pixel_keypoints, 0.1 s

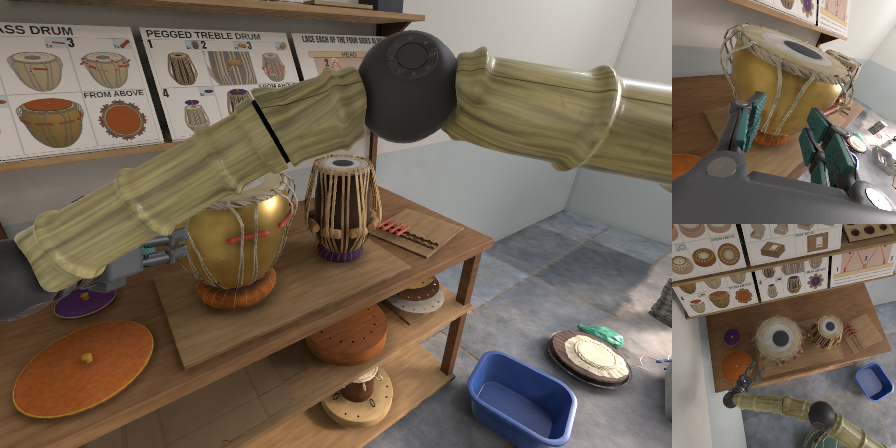R -304 30 593, 22 -13 97, 97 9 -21, 56. Base. Camera 581, 1 -89 -46

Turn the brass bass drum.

R263542499305518501345528499 B500500500
